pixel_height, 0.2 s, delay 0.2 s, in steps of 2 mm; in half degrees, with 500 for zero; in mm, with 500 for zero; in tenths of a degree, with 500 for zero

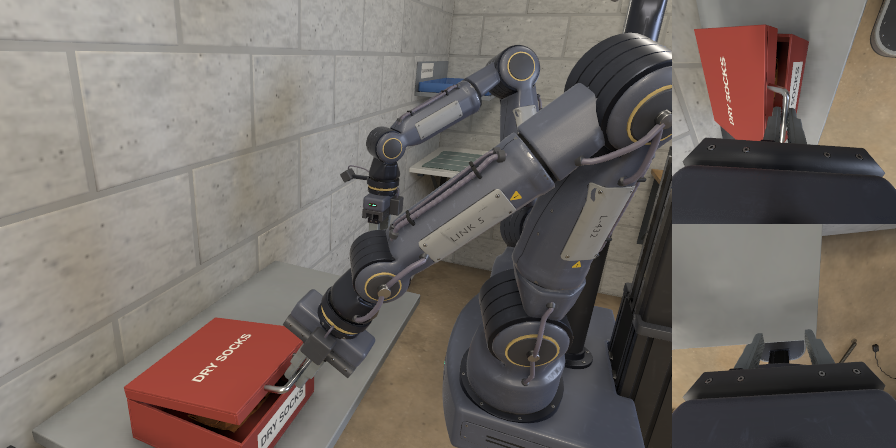R 108 403 971, 0 100 1, 41 0 91, 59. L -42 436 551, -45 87 19, 80 49 -35, 9. Base. Camera 1355, 1 35 94, 100 -3 0

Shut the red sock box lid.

R378242476 L301390445500501500497 B500500500
